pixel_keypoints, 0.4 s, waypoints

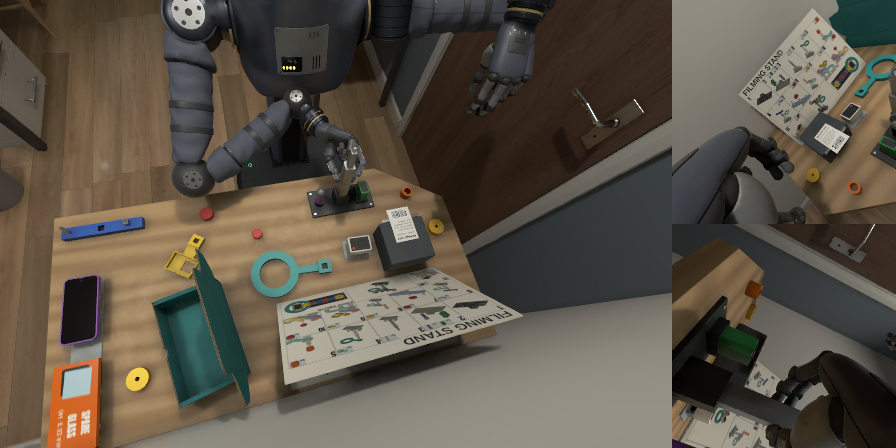R 24 -117 766, 9 99 -15, 100 -8 6, 19, tips 15 29 124, 24 61 125, 6 64 124, -10 42 56, -22 42 51. L 281 -254 625, -12 36 92, 11 -92 38, 37, tips 15 -21 124, 24 -72 126, 6 -73 126, -10 -40 66, -21 -39 59. Base. Camera 784, 12 -36 -92

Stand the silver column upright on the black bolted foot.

R503365511503432512512431511t503528489i497485494m499487494r500500500l501499501 L675232500636294501638330498t500500500i500501500m500501500l499500500 B500500500
